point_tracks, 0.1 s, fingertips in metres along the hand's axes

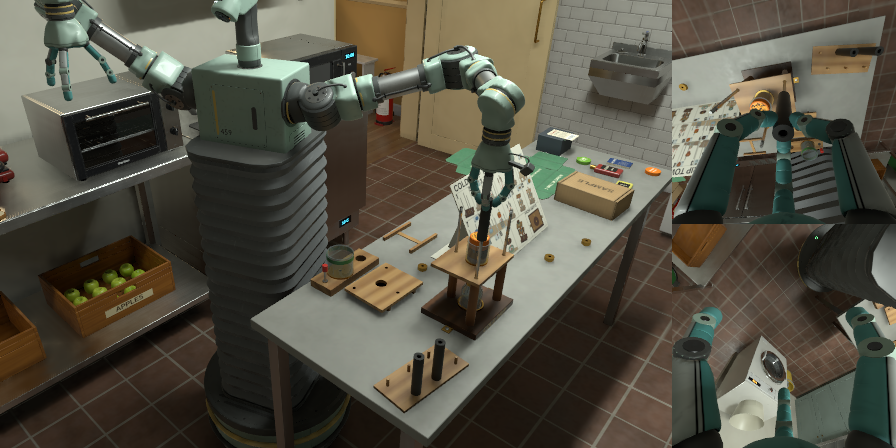R -611 -330 1346, 1 86 51, 92 19 -33, 142, tips 0 -82 147, 71 41 147, -71 41 147. L 347 -50 1305, 2 86 51, -38 48 -79, 18, tips 0 15 146, 15 -8 146, -16 -9 146. Base. Camera 1001, -1 -86 -51
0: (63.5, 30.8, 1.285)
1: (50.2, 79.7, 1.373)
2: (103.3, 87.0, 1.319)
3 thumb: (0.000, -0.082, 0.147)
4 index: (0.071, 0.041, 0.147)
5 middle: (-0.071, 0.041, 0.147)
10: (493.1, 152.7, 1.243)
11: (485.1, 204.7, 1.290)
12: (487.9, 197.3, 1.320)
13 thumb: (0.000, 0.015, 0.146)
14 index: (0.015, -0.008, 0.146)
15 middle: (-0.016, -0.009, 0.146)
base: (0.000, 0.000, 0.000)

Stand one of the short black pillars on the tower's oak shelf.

0: (63.5, 30.8, 1.285)
1: (50.2, 79.7, 1.373)
2: (103.2, 87.0, 1.319)
10: (492.9, 155.2, 1.246)
11: (485.4, 205.5, 1.299)
12: (487.2, 200.9, 1.317)
13 thumb: (0.000, 0.004, 0.141)
14 index: (0.001, 0.000, 0.138)
15 middle: (-0.004, -0.001, 0.140)
